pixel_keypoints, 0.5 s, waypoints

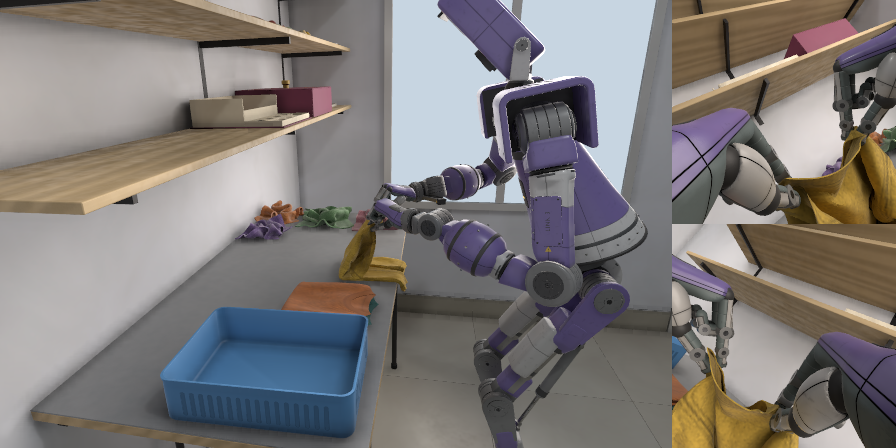R 127 -34 1336, -68 74 -4, -64 -61 -46, 0, tips 14 39 126, 17 52 126, 6 45 63, -10 43 56. L 104 3 1235, -52 48 71, 50 84 -21, 0, tips 15 -37 126, 17 -53 126, 6 -45 62, -10 -43 55. Base. Camera 569, -3 -95 -32

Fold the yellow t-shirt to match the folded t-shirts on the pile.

R589469507562509509558502510t503524490i503478490m500500500r500499501 L588502505558531502554523501t502476490i504523489m500500500r500500500 B500500500
